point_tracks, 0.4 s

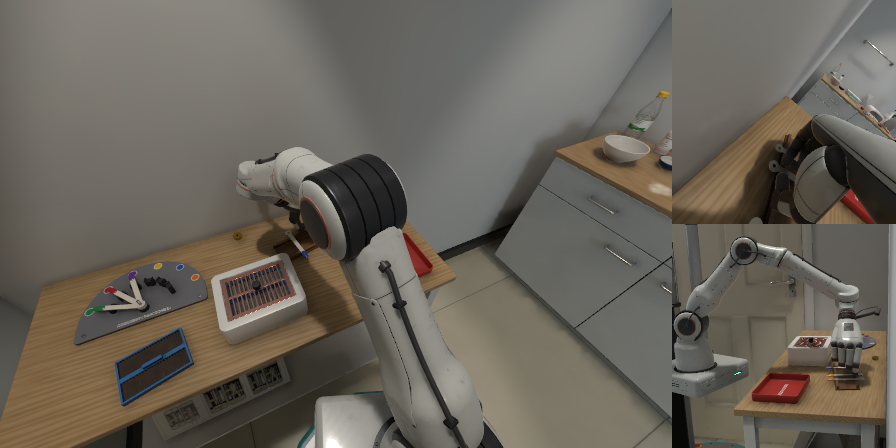R -74 7 913, 4 69 72, 86 -40 33, 2, tips 24 50 155, 25 85 157, 9 62 105, -14 57 94, -31 55 84. Base. Camera 671, 0 -71 -71
0: (307.9, 197.3, 0.826)
1: (309.1, 226.7, 0.909)
2: (315.2, 223.9, 0.916)
3: (0.024, 0.050, 0.155)
4: (0.025, 0.085, 0.157)
5: (0.009, 0.062, 0.105)
6: (-0.014, 0.057, 0.094)
7: (-0.031, 0.055, 0.084)
base: (0.000, 0.000, 0.000)

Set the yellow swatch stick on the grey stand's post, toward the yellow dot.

0: (309.5, 199.0, 0.830)
1: (310.4, 228.1, 0.914)
2: (316.4, 225.3, 0.921)
3: (0.024, 0.049, 0.155)
4: (0.025, 0.084, 0.157)
7: (-0.030, 0.055, 0.084)
